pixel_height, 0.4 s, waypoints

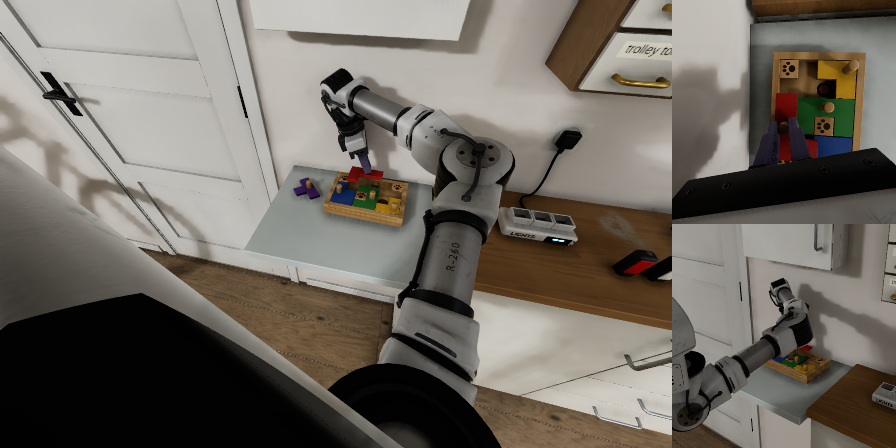R 88 429 603, 37 93 0, -1 0 -100, 14. Camera 522, 0 75 67, 100 0 0

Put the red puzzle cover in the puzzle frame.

R365172072501499499486
